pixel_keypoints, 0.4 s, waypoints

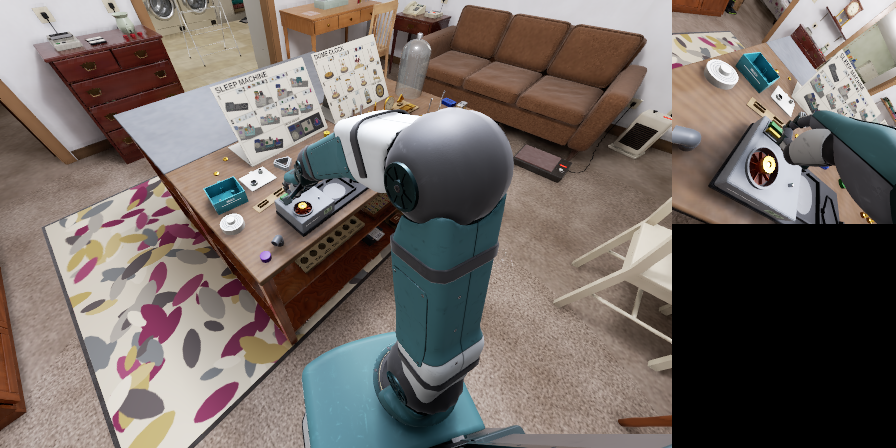R -103 -73 760, 11 57 82, -60 -62 51, 0, tips 32 77 97, 29 110 122, 5 40 65. Base. Head -13 51. Camera 652, 0 -64 -77

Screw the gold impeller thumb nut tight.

R455418500474479469455447530t484415527i495496502m501559560 B500500500
